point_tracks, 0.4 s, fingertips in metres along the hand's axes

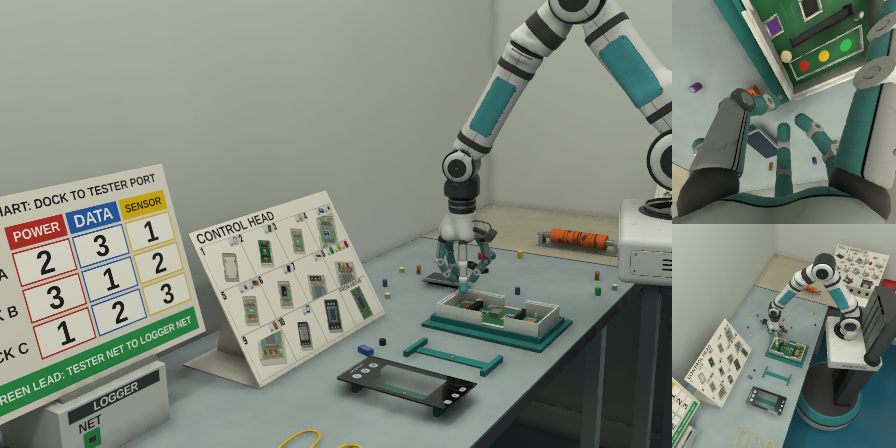R 282 113 1720, 6 95 29, -89 -8 44, 28, tips 0 -22 147, 112 -37 130, 13 18 147, -13 17 147, -110 -35 132. Base. Camera 616, -3 -97 -25
0: (461.3, 222.3, 1.685)
1: (472.4, 275.0, 1.709)
2: (451.4, 272.6, 1.731)
3 thumb: (0.000, -0.022, 0.147)
4 index: (0.112, -0.037, 0.130)
5 middle: (0.013, 0.018, 0.147)
6 ring: (-0.013, 0.017, 0.147)
7 little: (-0.110, -0.035, 0.132)
base: (0.000, 0.000, 0.000)

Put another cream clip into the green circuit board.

0: (432.4, 211.2, 1.796)
1: (441.5, 262.1, 1.812)
2: (424.4, 258.2, 1.845)
3 thumb: (0.000, -0.023, 0.147)
4 index: (0.113, -0.037, 0.130)
5 middle: (0.013, 0.019, 0.147)
6 ring: (-0.013, 0.018, 0.147)
7 little: (-0.113, -0.037, 0.129)
